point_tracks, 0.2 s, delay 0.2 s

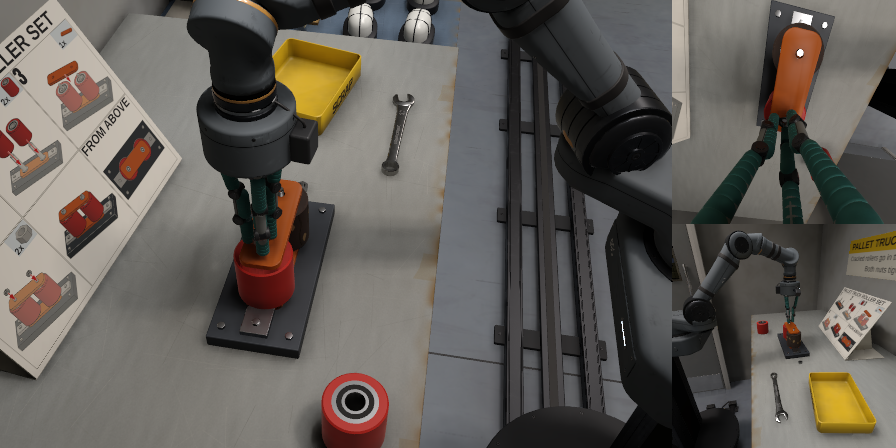R -92 14 843, -1 69 73, 72 -50 48, 16. Base. Camera 757, 1 -68 -73
0: (251.4, 160.0, 0.755)
1: (247.8, 242.2, 0.834)
2: (270.5, 227.3, 0.851)
base: (0.000, 0.000, 0.000)

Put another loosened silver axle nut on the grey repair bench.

0: (251.3, 153.2, 0.748)
1: (249.9, 235.0, 0.828)
2: (268.4, 223.6, 0.841)
